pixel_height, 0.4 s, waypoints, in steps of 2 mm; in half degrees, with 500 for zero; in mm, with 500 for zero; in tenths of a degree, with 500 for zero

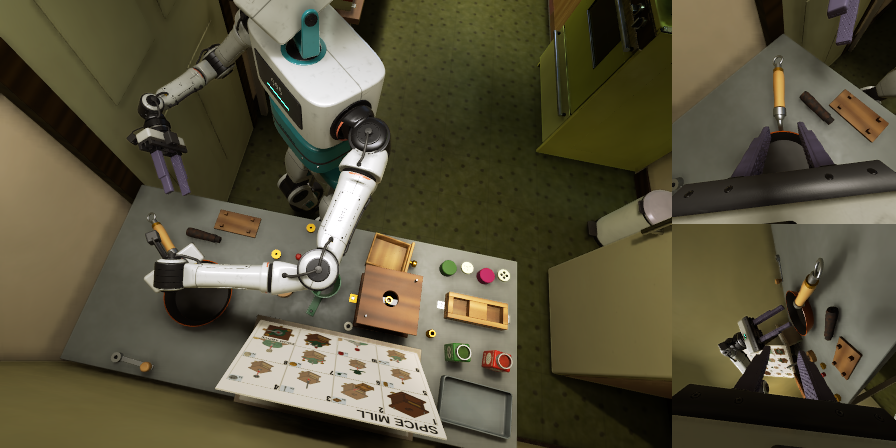R -399 880 447, 36 21 -91, 38 86 35, 50. L -385 941 260, -31 88 36, 75 0 67, 50. Base. Camera 1866, 5 93 37, 100 -5 0

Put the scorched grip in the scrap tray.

R176189493 L196234454497444496500 B500500500
